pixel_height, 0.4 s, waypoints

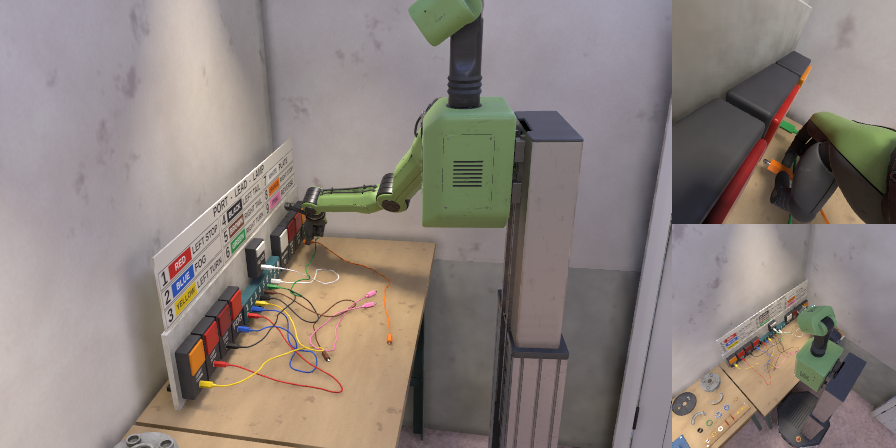R -123 835 1836, -18 98 1, 19 2 98, 1, tips 19 34 107, 19 55 109, 7 46 62, -10 44 55. Base. Camera 877, -2 39 92, 100 4 0

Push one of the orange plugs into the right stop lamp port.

R306242043498499500499t501510495i502489493m500500499r500500499 B500500500
